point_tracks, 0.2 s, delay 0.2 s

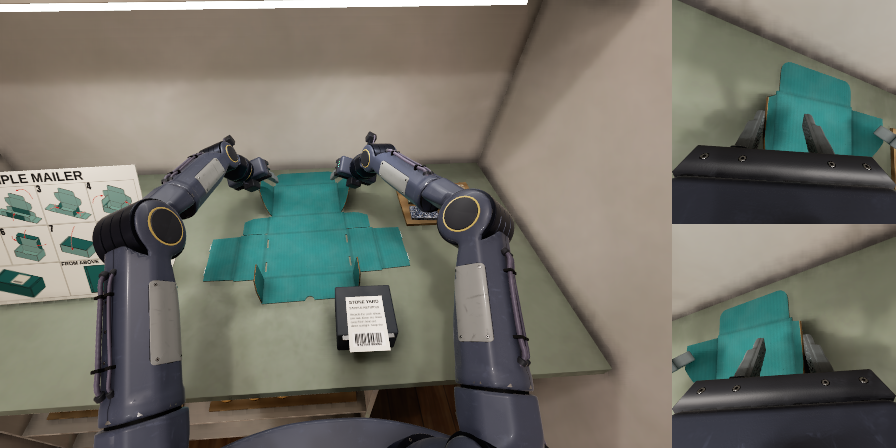R 19 -139 936, -38 9 92, 91 22 35, 50. L -212 -125 922, 28 12 95, 91 -34 -23, 50. Base. Head -4 46. Camera 1505, 0 -69 -72
0: (358.8, 168.0, 0.826)
1: (330.9, 174.8, 0.924)
2: (351.4, 181.0, 0.949)
10: (242.7, 170.8, 0.808)
11: (275.3, 177.7, 0.914)
12: (255.4, 186.2, 0.930)
base: (0.000, 0.000, 0.000)
head: (-0.068, 0.803)

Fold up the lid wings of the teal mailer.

0: (340.6, 171.4, 0.829)
1: (315.5, 177.8, 0.927)
2: (332.3, 183.3, 0.949)
10: (261.9, 172.4, 0.817)
11: (291.2, 178.8, 0.923)
12: (275.3, 186.3, 0.938)
